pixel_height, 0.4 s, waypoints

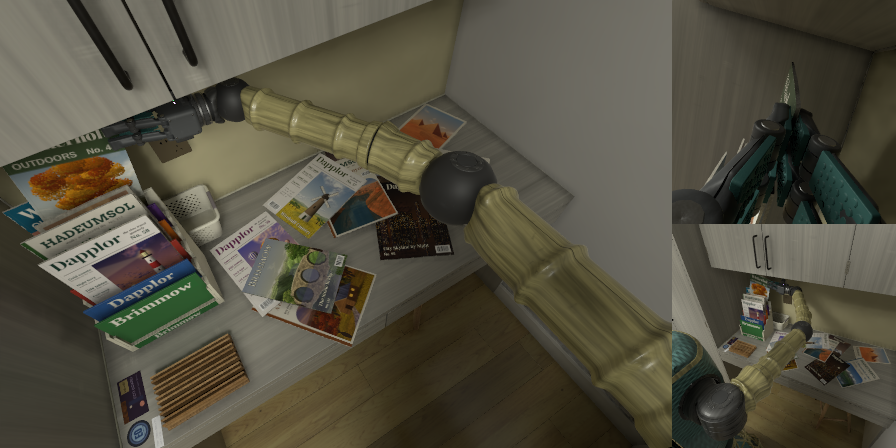R -441 430 510, -86 -12 -50, -51 4 86, 3. Base. Camera 909, -6 83 56, 100 7 0

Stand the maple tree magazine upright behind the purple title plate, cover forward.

R127149436499500501497
